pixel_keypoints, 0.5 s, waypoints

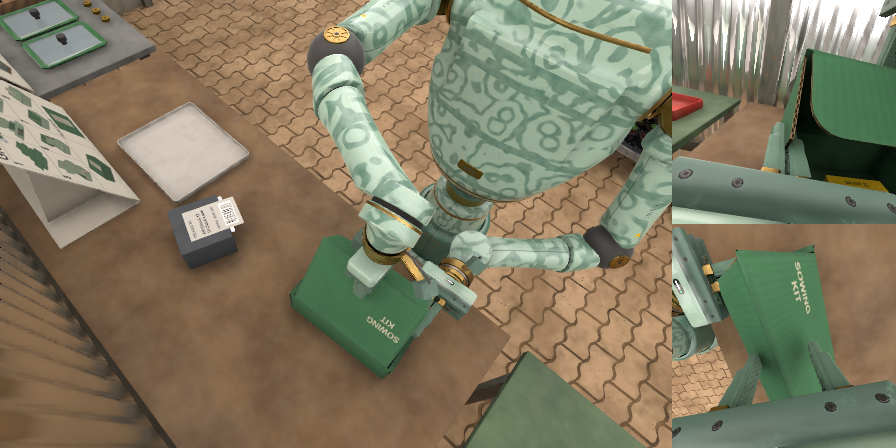R 62 91 632, -6 50 86, -66 63 -41, 58. L 143 188 669, -64 64 -43, -76 -56 31, 2. Base. Camera 773, 7 -51 -85

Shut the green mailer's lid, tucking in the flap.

R554522539544565517526593524 L612583501574648500582656502 B500500500
